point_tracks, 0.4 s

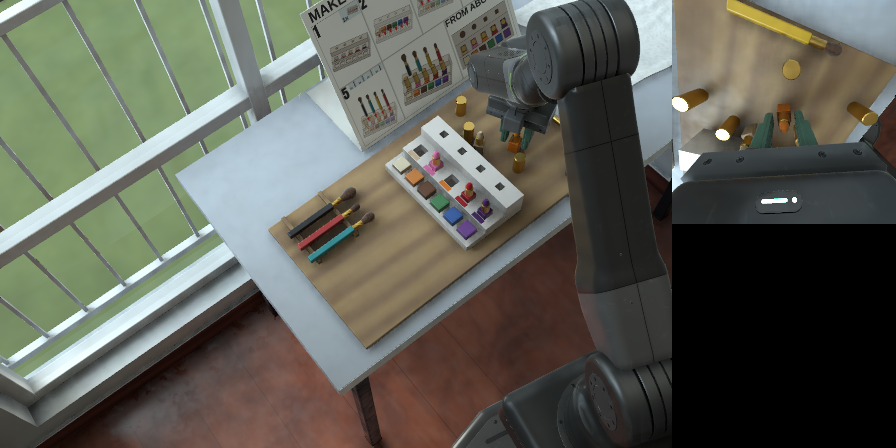R 335 -160 1418, 10 47 88, 87 38 -30, 30. Base. Camera 1251, -10 -47 -88
0: (521.9, 97.4, 1.313)
1: (502.0, 132.4, 1.426)
2: (527.3, 141.6, 1.411)
base: (0.000, 0.000, 0.000)

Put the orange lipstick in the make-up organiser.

0: (521.7, 99.5, 1.318)
1: (501.8, 134.1, 1.431)
2: (527.0, 143.4, 1.416)
